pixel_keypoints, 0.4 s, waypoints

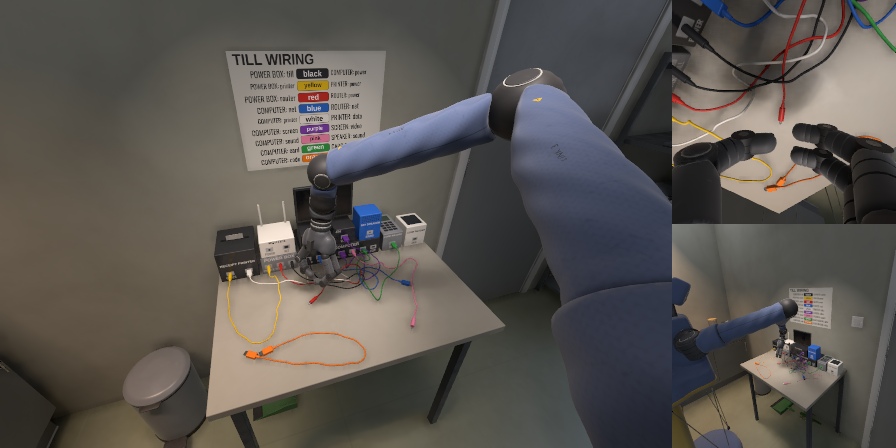R -66 175 853, -12 92 38, 82 30 -49, 17, tips 0 -20 159, 15 19 160, -15 19 160. Base. Head -17 32. Camera 1501, 0 -84 -54

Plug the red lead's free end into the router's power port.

R482536510473580513484589508t500499500i500500500m500500500 B500500500
